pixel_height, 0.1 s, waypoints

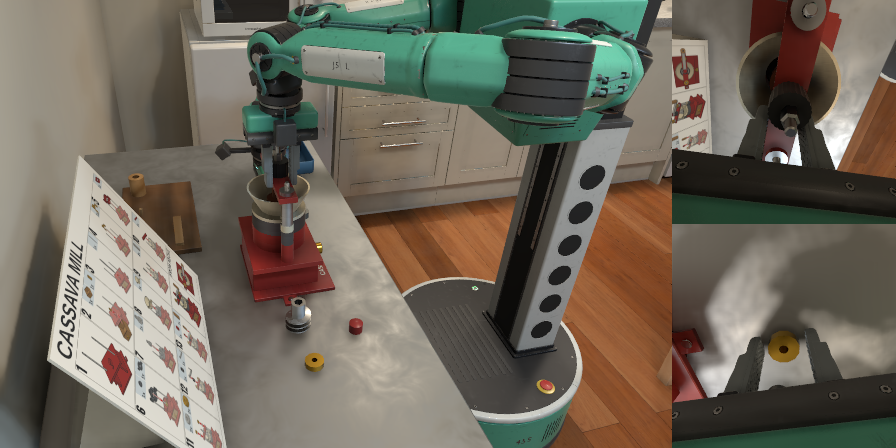R -115 643 1022, -1 100 1, -29 -1 96, 42. L -71 446 814, 0 100 0, 96 0 29, 30. Camera 655, 3 55 84, 100 -5 0

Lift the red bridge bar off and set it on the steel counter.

R269209013500500500500 L280176210500500500471
